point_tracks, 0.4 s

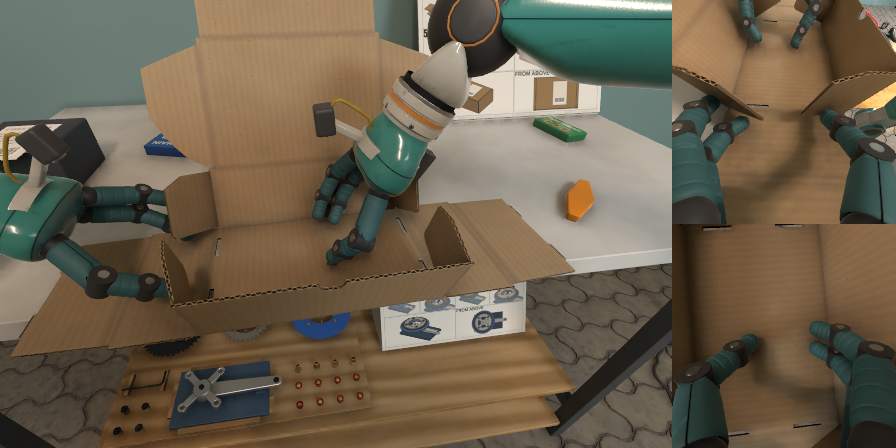R -4 8 376, -48 68 55, -14 -68 72, 51, tips 0 -35 145, 12 33 146, -12 34 146. L -168 28 332, 83 33 45, 18 61 -77, 87, tips 0 46 148, 12 -71 146, -12 -44 148. Base. Head -8 39. Camera 1045, 0 -78 -63
0: (390.1, 146.3, 0.310)
1: (335.5, 252.5, 0.351)
2: (327.6, 210.2, 0.402)
3: (0.000, -0.035, 0.145)
4: (0.012, 0.033, 0.146)
5: (-0.012, 0.034, 0.146)
10: (24.7, 210.6, 0.278)
11: (159.4, 290.5, 0.291)
12: (181.7, 219.3, 0.373)
13: (0.000, 0.046, 0.148)
14: (0.012, -0.071, 0.146)
15: (-0.012, -0.044, 0.148)
base: (0.000, 0.000, 0.000)
head: (-0.142, 0.679)

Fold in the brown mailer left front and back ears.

0: (389.2, 160.8, 0.316)
1: (336.9, 265.3, 0.357)
2: (328.3, 218.1, 0.412)
3: (0.000, -0.040, 0.147)
5: (-0.012, 0.035, 0.147)
10: (37.9, 207.4, 0.280)
11: (173.2, 279.4, 0.300)
12: (189.6, 222.2, 0.367)
13: (0.000, 0.037, 0.145)
14: (0.012, -0.057, 0.150)
15: (-0.012, -0.035, 0.146)
